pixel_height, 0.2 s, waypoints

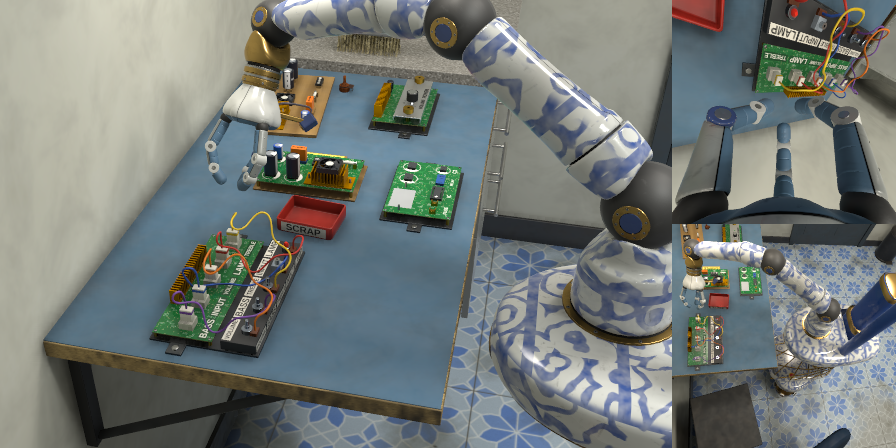R -153 707 1162, -24 85 -46, -39 -52 -76, 28, tips 0 -22 146, 19 12 146, -20 11 146. Base. Camera 830, 0 56 83, 100 -1 0

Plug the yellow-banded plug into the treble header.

R236173132500506501501t500500500i500500500m500501500 B501499500
